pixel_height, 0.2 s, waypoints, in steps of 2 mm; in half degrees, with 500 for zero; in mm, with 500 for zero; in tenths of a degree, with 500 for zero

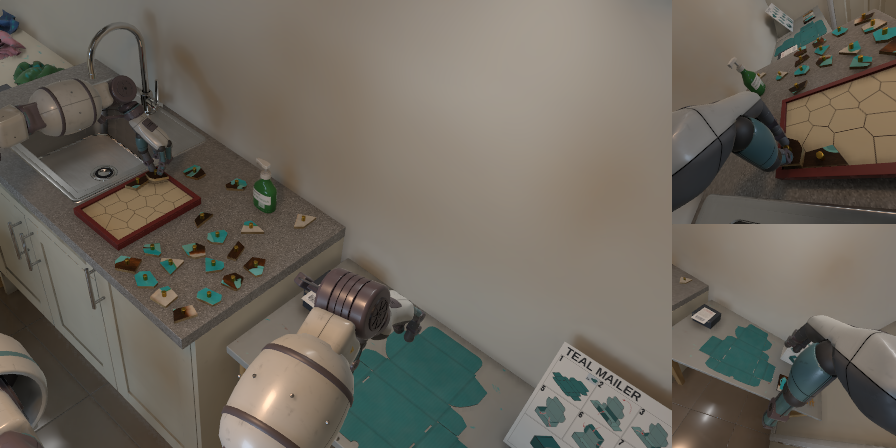R 159 931 728, 0 100 0, 71 0 70, 119, tips 21 -14 152, 30 130 154, 6 130 155. L -424 1314 1668, 1 100 -2, -93 2 35, 0, tips 21 -44 153, 24 -72 155, 9 -55 86. Base. Camera 2286, 6 66 74, 100 -10 0

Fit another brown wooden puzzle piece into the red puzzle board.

R375348677t500500500i500500500 L155167485499498498500t500496499i501504499m500500500 B500500500
